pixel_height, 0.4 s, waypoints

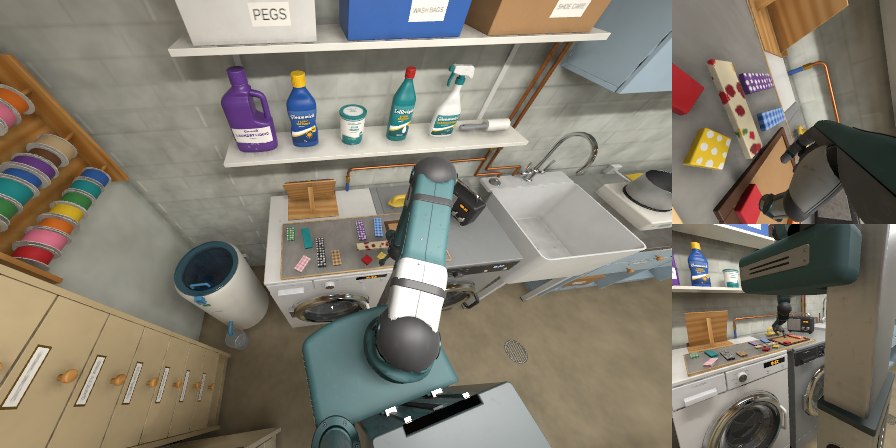R 279 882 558, 45 88 17, -24 -7 97, 31, tips 15 15 124, 15 79 125, 6 44 75. Base. Camera 958, 0 79 61, 100 0 0

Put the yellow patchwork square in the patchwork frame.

R384250062506466471501t500500500i500500500m500500500 B500500500
